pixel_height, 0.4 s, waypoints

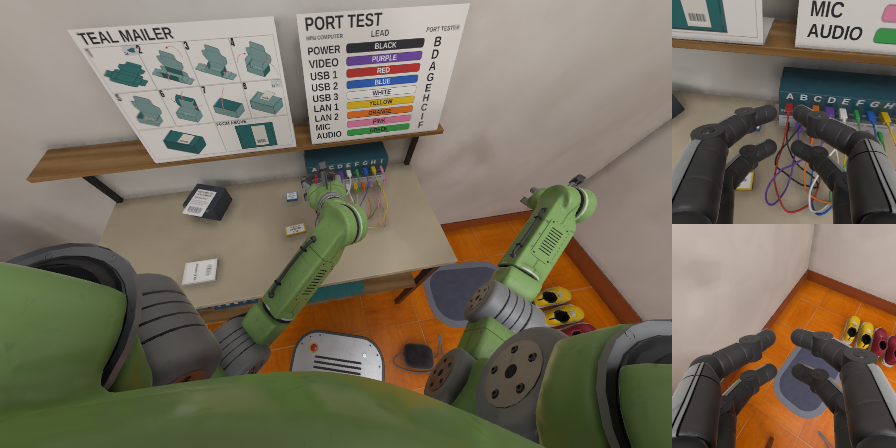R 653 576 428, 55 67 50, 68 0 -74, 13, tips 18 -14 147, 18 14 146, -18 15 147, -18 -15 147. L -48 480 433, -24 47 85, 96 0 27, 13, tips 18 15 147, 18 -14 147, -18 -14 146, -18 15 146. Base. Camera 738, 0 85 52, 100 0 0

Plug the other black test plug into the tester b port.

done
